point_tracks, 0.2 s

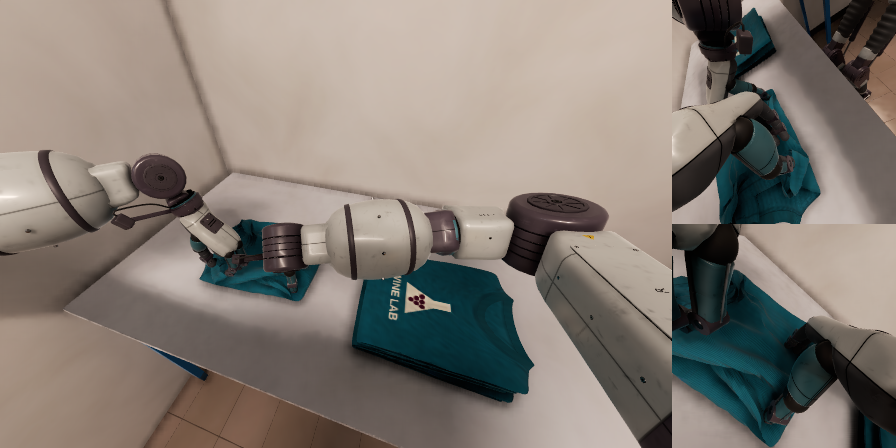R -112 124 651, 0 72 69, 2 -69 72, 116, tips 22 -9 152, 30 128 154, 6 128 155. L -297 106 578, -27 67 70, -94 -33 -4, 30, tips 21 -33 153, 29 -83 154, 6 -83 154. Base. Head 9 43. Camera 561, 0 -73 -68
0: (290.9, 237.8, 0.568)
1: (292.9, 286.9, 0.602)
2: (299.8, 247.7, 0.700)
3: (0.022, -0.009, 0.152)
4: (0.030, 0.128, 0.154)
5: (0.006, 0.128, 0.155)
10: (215.1, 234.8, 0.494)
11: (210.6, 261.0, 0.577)
12: (229.3, 267.3, 0.579)
13: (0.021, -0.033, 0.153)
14: (0.029, -0.083, 0.154)
15: (0.006, -0.083, 0.154)
base: (0.000, 0.000, 0.000)
head: (0.149, 0.751)

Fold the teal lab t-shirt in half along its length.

0: (291.1, 238.7, 0.570)
1: (293.2, 287.1, 0.605)
2: (299.9, 248.5, 0.702)
3: (0.023, -0.006, 0.153)
5: (0.006, 0.127, 0.155)
10: (215.2, 234.8, 0.495)
11: (210.7, 260.9, 0.577)
12: (229.4, 267.2, 0.580)
15: (0.006, -0.084, 0.154)
head: (0.148, 0.751)
